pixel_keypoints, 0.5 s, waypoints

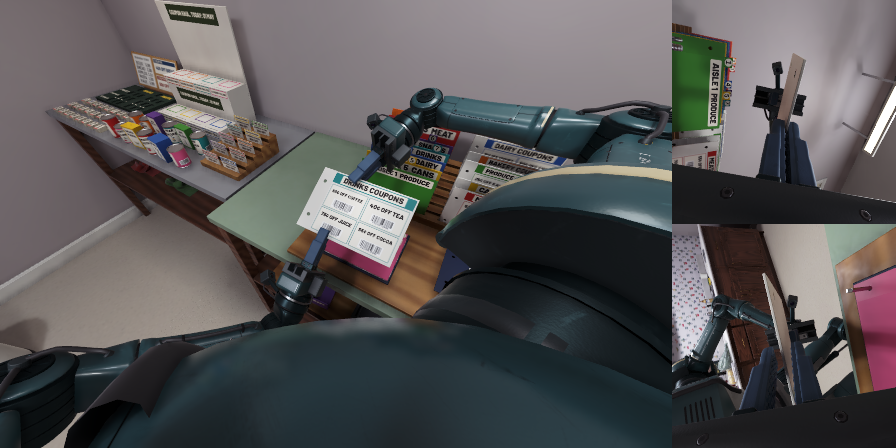R 42 -93 477, -70 71 -1, 25 25 94, 16. L -25 22 465, 43 -90 12, -24 -24 -94, 2. Base. Head -35 49. Camera 514, 0 -66 -75

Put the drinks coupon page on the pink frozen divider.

R567334509528392524531403523 L461597502486514511488516498
